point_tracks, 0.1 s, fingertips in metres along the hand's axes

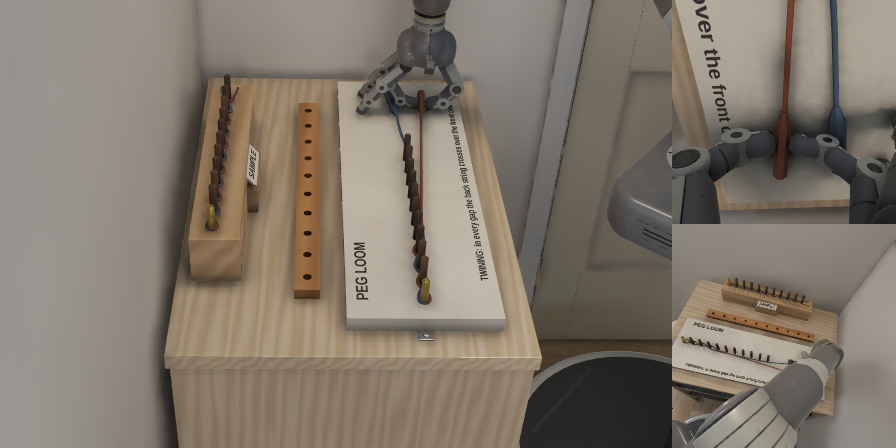R 166 -233 1961, -4 78 62, -100 -7 2, 12, tips 0 -21 158, 30 114 165, 0 15 160, -30 113 165. Base. Camera 1862, 2 -78 -62
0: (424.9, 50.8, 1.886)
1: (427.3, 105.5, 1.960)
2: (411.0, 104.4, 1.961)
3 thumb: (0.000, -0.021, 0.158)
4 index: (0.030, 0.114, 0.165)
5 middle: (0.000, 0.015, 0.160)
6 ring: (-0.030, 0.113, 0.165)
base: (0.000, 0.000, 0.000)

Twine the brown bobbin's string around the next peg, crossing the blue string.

0: (424.4, 51.7, 1.886)
1: (426.9, 106.2, 1.960)
2: (412.1, 105.4, 1.961)
3 thumb: (0.000, -0.019, 0.158)
4 index: (0.030, 0.113, 0.166)
5 middle: (0.000, 0.013, 0.159)
6 ring: (-0.030, 0.113, 0.166)
